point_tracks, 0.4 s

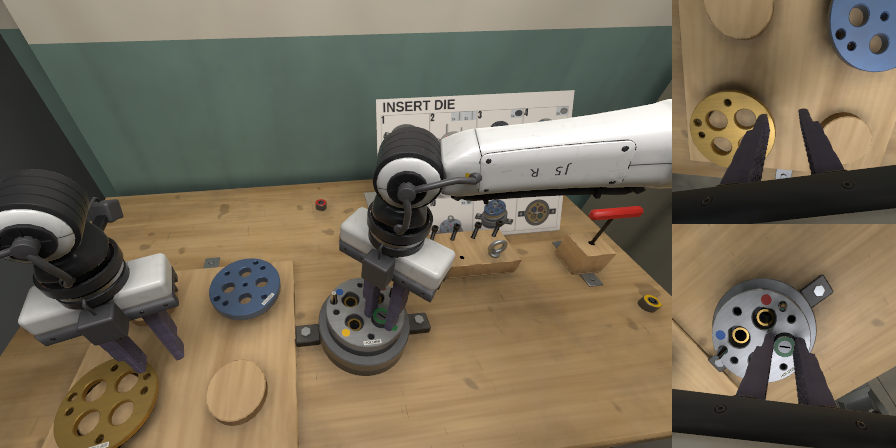R 69 135 475, 0 73 68, 79 42 -45, 24. L -247 182 438, 0 73 69, 93 -25 27, 38. Base. Camera 502, 0 -73 -68
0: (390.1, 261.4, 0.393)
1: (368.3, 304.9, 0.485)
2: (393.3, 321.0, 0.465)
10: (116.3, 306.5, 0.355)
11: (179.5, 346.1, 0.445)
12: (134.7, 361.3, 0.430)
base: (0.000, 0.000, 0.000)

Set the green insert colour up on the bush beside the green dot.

0: (390.0, 261.5, 0.393)
1: (364.2, 302.3, 0.488)
2: (397.8, 323.9, 0.462)
10: (116.4, 306.4, 0.355)
11: (179.6, 346.1, 0.445)
12: (134.7, 361.3, 0.430)
